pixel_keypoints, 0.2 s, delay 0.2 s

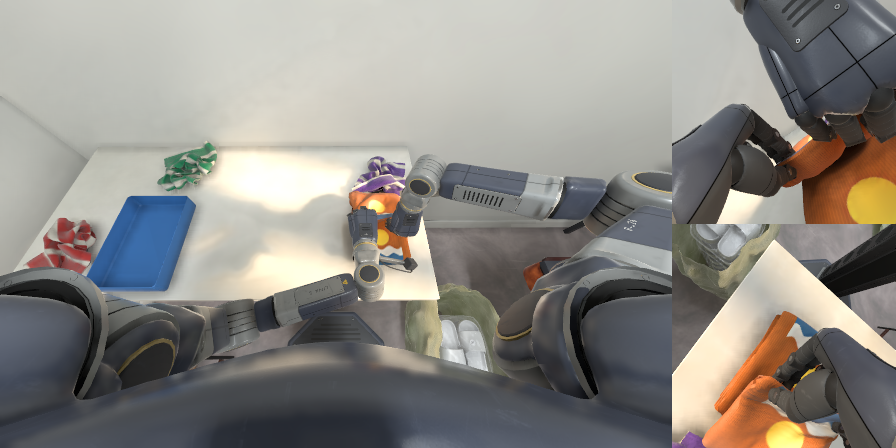R 200 -14 681, 1 -14 99, 0 99 14, 1, tips 17 36 124, 21 52 126, 5 52 126, -13 48 122, -28 49 109. L 89 -13 680, 1 -14 99, 0 99 14, 2, tips 13 -36 125, 22 -53 127, 5 -54 127, -13 -48 122, -28 -49 109. Base. Head 0 62. Camera 730, 0 -47 -88

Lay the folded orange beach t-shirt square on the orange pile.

R577519507565502506564509505t503537481i498477488m500487493r500498499l500500500 L534519507528509504528502505t507461479i497525488m500514492r500501499l500499500 B500500500
